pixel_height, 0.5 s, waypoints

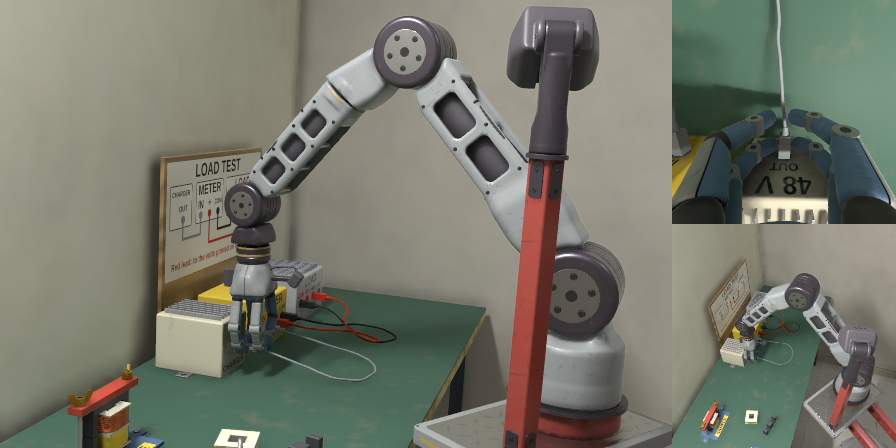R -120 439 1369, 5 100 -2, -24 -1 -97, 12, tips 18 -16 146, 18 12 145, -18 17 145, -18 -17 145. Base. Camera 492, 1 16 99, 100 -6 0

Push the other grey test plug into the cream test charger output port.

R260327086500500500533t500486501i500518502m500514501r500486501
